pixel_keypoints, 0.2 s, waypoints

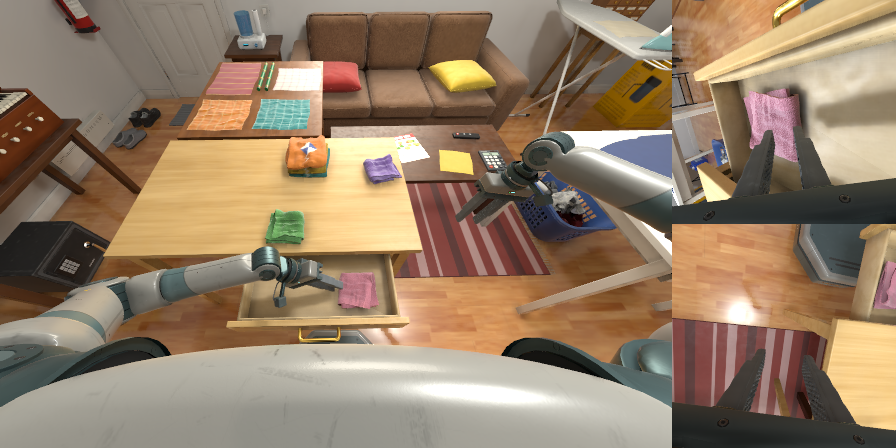R 415 -19 701, -18 54 83, -98 -9 -15, 51. L -2 204 736, 69 39 61, -72 37 58, 26. Base. Head 0 57. Camera 1444, 0 -54 -84

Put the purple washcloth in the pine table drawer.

R660452500641491500621488501 L468573472491590475502586474 B500500500 E500499
